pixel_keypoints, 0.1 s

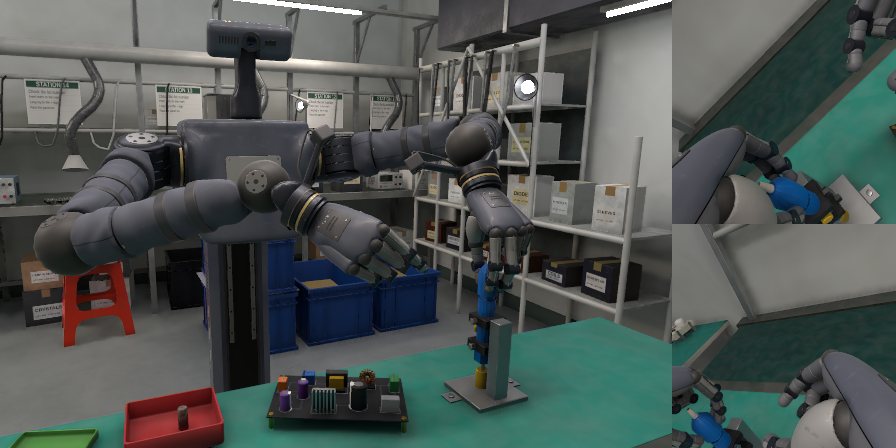R 99 51 635, 76 50 42, 39 16 -90, 16, tips 15 25 125, 15 69 125, 7 44 74, -10 40 66, -21 39 59. L 225 84 701, 0 98 18, -24 -17 96, 22, tips 15 -28 124, 24 -64 125, 7 -64 125, -10 -42 56, -22 -42 51. Base. Camera 381, 0 -98 -18

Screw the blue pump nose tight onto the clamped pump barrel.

R505488501566550497578559504t500501500i500499500m500499500r500500500l501500500 L655462501649578491652586511t500484496i499508497m499510496r499499500l500500500 B500500500
